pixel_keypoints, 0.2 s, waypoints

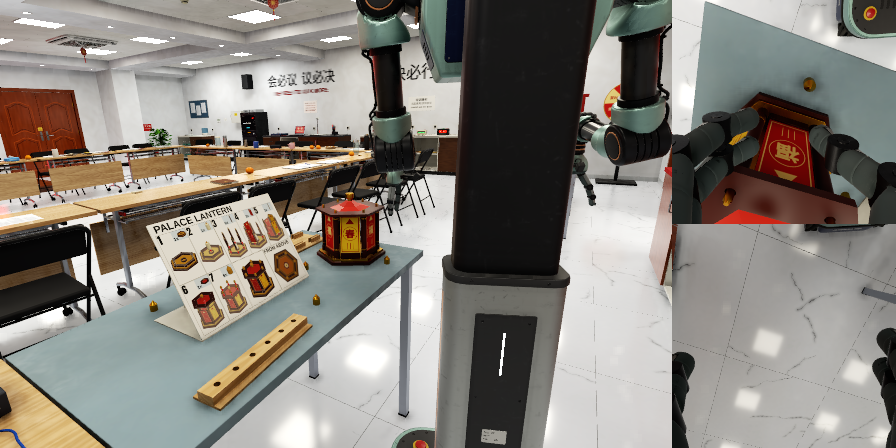R 726 -73 1182, 3 96 28, -98 -2 18, 126, tips 0 -75 146, 12 74 147, -12 74 147. L 192 -53 1279, -2 94 35, -29 33 -90, 36, tips 0 27 146, 12 -26 146, -12 -26 147. Base. Camera 1249, -3 -96 -28

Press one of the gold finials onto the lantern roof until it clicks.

R733407501i500500500m500500500 L557448502552503496555495504t500501500i500499500m500499500 B500500499
